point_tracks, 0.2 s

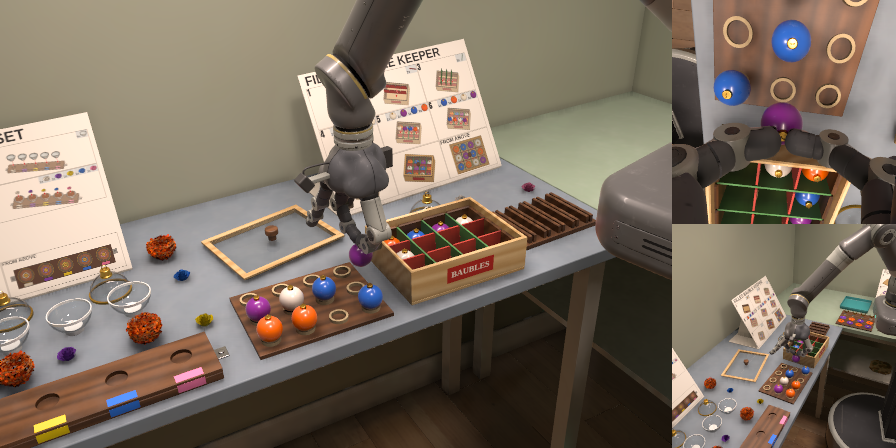R 38 30 1076, 6 87 50, -49 -41 77, 2, tips 0 -15 158, 30 110 169, 0 11 160, -30 107 170. Base. Camera 1455, -7 -87 -49
0: (354.7, 175.0, 1.016)
1: (361.7, 244.2, 1.067)
2: (354.7, 238.3, 1.085)
3: (0.000, -0.015, 0.158)
4: (0.030, 0.110, 0.169)
5: (0.000, 0.011, 0.160)
6: (-0.030, 0.107, 0.170)
base: (0.000, 0.000, 0.000)

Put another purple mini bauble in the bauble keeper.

0: (375.9, 155.1, 1.019)
1: (381.5, 225.0, 1.071)
2: (375.2, 220.0, 1.086)
3: (0.000, -0.012, 0.156)
4: (0.030, 0.114, 0.165)
5: (0.000, 0.007, 0.158)
